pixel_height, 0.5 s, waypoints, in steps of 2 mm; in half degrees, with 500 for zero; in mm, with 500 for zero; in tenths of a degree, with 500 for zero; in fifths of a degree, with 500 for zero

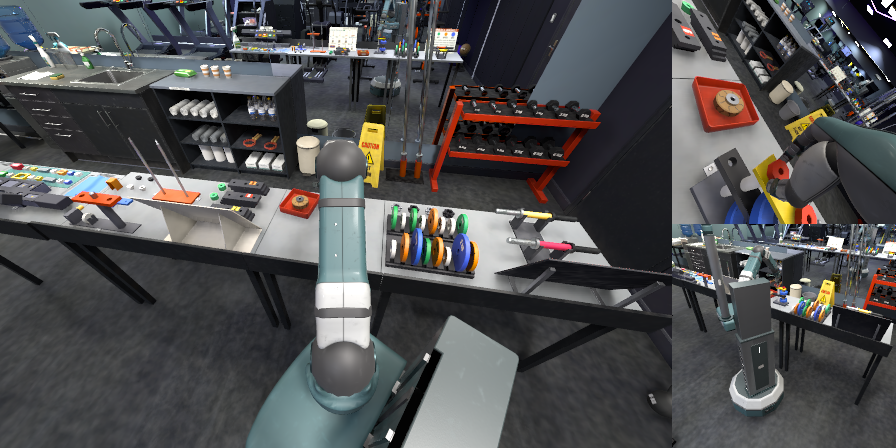R -4 661 809, 9 100 1, -13 0 99, 12, tips 14 29 124, 15 66 125, 7 45 63. Base. Head -52 46. Camera 1641, 0 72 69, 100 0 0

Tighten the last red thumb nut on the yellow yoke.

R334194490499515511488t505528489i506469487m500500500 B500500500
